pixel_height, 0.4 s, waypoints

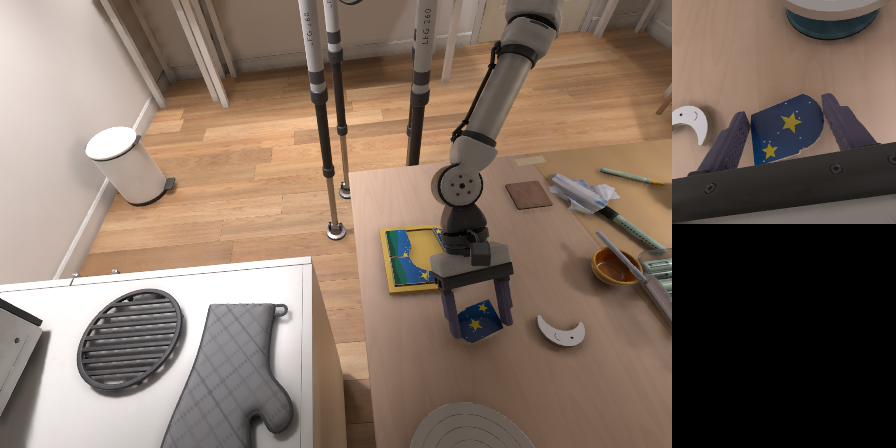R 181 548 216, 15 69 -71, -98 -1 -21, 75. Base. Camera 603, -7 78 62, 100 9 0

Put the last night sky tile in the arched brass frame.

R461279074500442500490 B500500500
